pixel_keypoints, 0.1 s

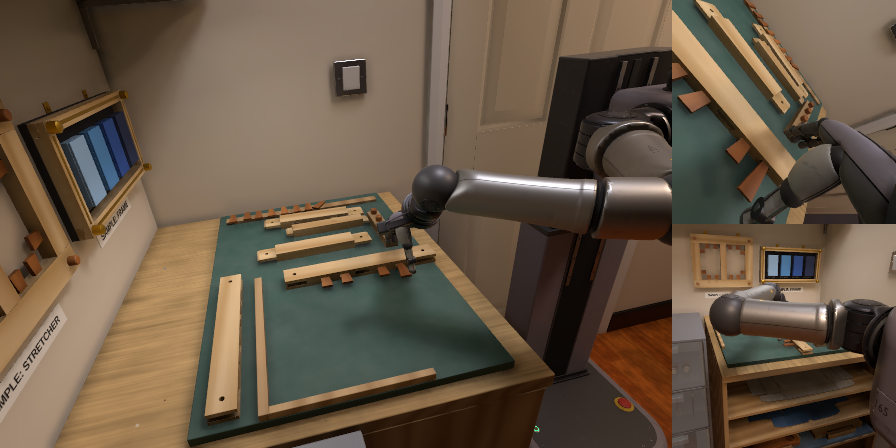R 125 57 719, 7 87 49, -25 -46 85, 81, tips 13 -15 101, 18 93 103, 3 94 103, -10 94 100. Base. Camera 449, -8 -88 -46

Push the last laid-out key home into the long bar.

R564462507573567507555525507t500500500i500500499m500500499r500500500 B500500500
